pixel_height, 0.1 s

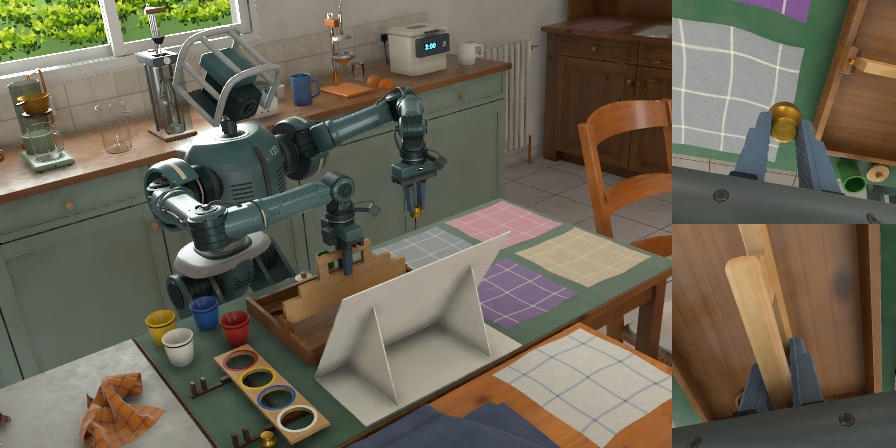R -46 768 1461, 0 100 0, 55 0 -84, 12. L 143 701 1650, 0 100 0, -85 0 -53, 22. Base. Camera 901, -4 41 91, 100 9 0

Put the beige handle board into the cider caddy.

R345270125500500500489 L415204200500500500478 B500500500
